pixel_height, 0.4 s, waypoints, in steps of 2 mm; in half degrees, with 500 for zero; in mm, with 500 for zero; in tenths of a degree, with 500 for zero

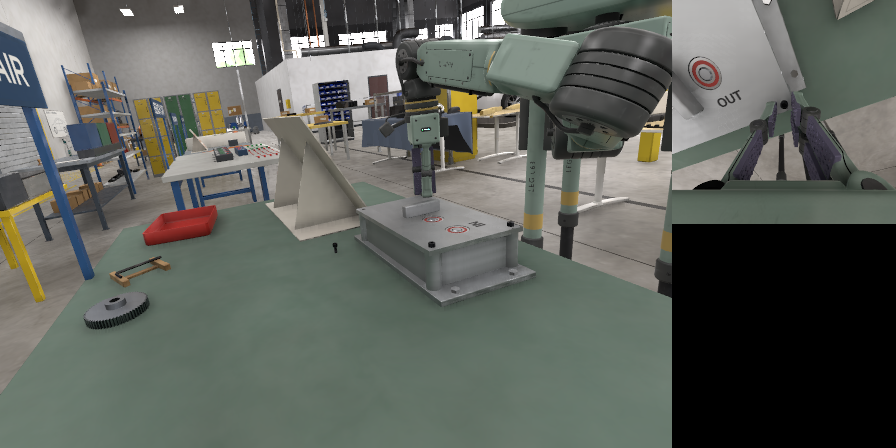R 165 186 760, 0 100 0, 7 0 100, 18. Base. Camera 1139, -4 30 95, 99 12 0

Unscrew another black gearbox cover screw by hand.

R424187476500610500500 B500500500
